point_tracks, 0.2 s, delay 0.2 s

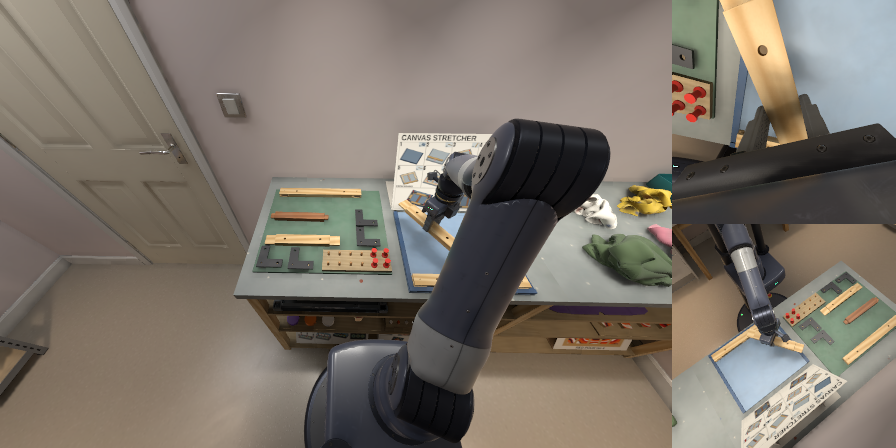R 316 2 739, -1 65 76, 85 -40 35, 39. Base. Camera 682, 0 -65 -76
0: (444.7, 196.7, 0.648)
1: (424.5, 227.1, 0.729)
2: (437.0, 219.9, 0.749)
base: (0.000, 0.000, 0.000)

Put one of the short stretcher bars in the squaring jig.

0: (477.5, 198.7, 0.653)
1: (457.3, 225.9, 0.742)
2: (462.6, 224.2, 0.747)
